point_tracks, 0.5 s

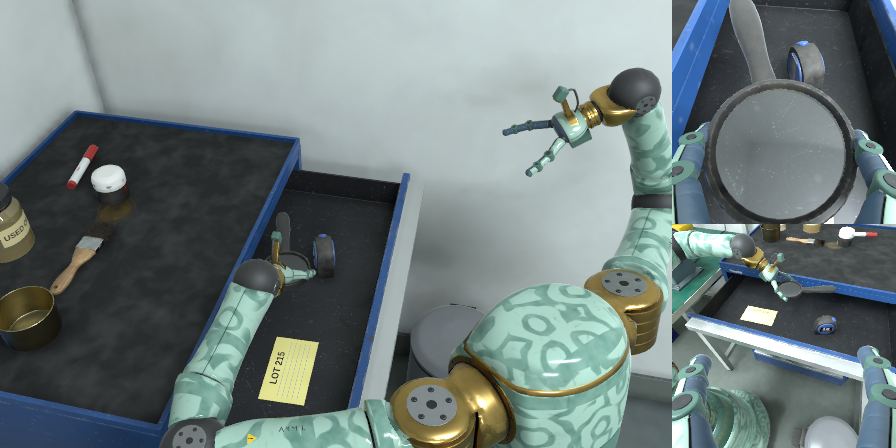R 272 -109 900, -86 44 26, -14 -69 72, 83, tips 0 -50 96, 0 49 97. L -84 76 1033, 17 -4 98, 98 15 -16, 77, tips 0 44 97, 0 -44 97. Camera 1609, 0 -75 -67
0: (597.3, 109.5, 0.869)
1: (531.5, 171.1, 0.863)
2: (506.9, 129.3, 0.937)
3: (0.000, -0.050, 0.096)
4: (0.000, 0.049, 0.097)
10: (265.8, 276.6, 0.915)
11: (313.6, 272.3, 1.025)
12: (258.5, 263.2, 1.041)
13: (0.000, 0.044, 0.097)
14: (0.000, -0.044, 0.097)

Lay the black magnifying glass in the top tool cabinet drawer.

0: (597.2, 109.6, 0.869)
1: (531.4, 171.1, 0.863)
2: (506.8, 129.3, 0.937)
10: (271.1, 314.0, 0.970)
11: (312.1, 305.2, 1.081)
12: (268.0, 297.7, 1.095)
13: (0.000, 0.003, 0.092)
14: (0.000, 0.014, 0.084)
